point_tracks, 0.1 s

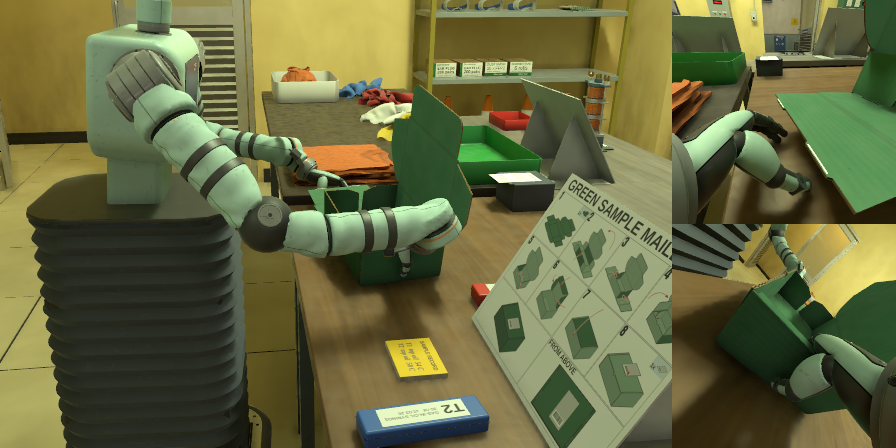R 130 92 1294, -5 83 56, -18 -56 81, 5, tips 12 32 103, 17 49 104, 4 50 104. L 3 -48 1680, 23 90 -37, -95 11 -30, 62, tips 12 -2 105, 18 -76 106, 3 -76 105. Base. Camera 564, 0 -94 -35
0: (407.4, 219.0, 1.227)
1: (402.5, 273.5, 1.284)
2: (399.2, 265.7, 1.304)
3: (0.012, 0.032, 0.103)
4: (0.017, 0.049, 0.104)
5: (0.004, 0.050, 0.104)
10: (325.9, 163.8, 1.725)
11: (321.0, 206.0, 1.668)
12: (351.2, 202.7, 1.692)
13: (0.012, -0.002, 0.105)
14: (0.018, -0.076, 0.106)
15: (0.003, -0.076, 0.105)
base: (0.000, 0.000, 0.000)

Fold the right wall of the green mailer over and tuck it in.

0: (407.6, 220.5, 1.226)
1: (402.2, 274.2, 1.285)
2: (399.5, 267.9, 1.302)
3: (0.015, 0.045, 0.098)
4: (0.017, 0.040, 0.100)
5: (0.004, 0.045, 0.102)
10: (326.7, 165.7, 1.705)
11: (321.8, 208.6, 1.648)
12: (352.5, 205.2, 1.673)
